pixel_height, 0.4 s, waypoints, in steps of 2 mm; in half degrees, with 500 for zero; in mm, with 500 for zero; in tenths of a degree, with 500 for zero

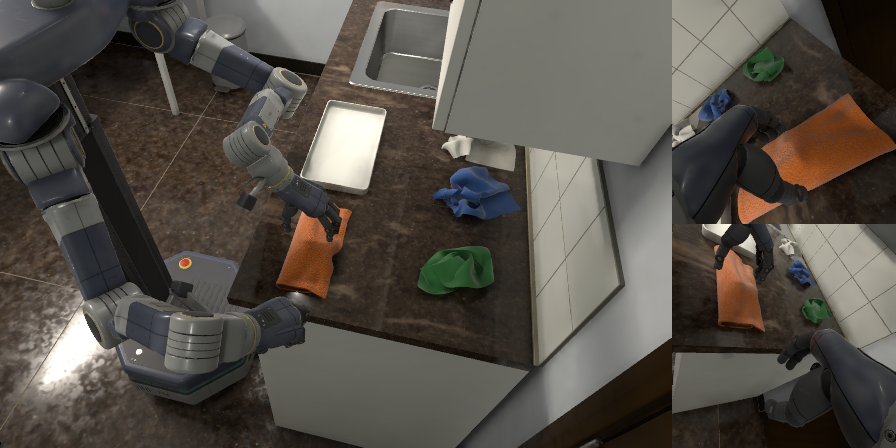R -74 759 349, 6 100 7, 74 -9 67, 49, tips 15 15 124, 24 79 125, 7 79 125, -10 40 66, -22 39 60. L -32 793 604, 1 100 0, -98 1 21, 78, tips 15 -2 125, 21 -95 126, 4 -95 125, -12 -94 122, -27 -95 107. Base. Camera 1761, 3 79 62, 100 -3 0

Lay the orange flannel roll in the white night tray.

R277334501500500500501t500500500i500500500m500500500r500500500l500500500 L307238468500501501499t500502500i501501500m500502500r500502500l500501500 B500500500
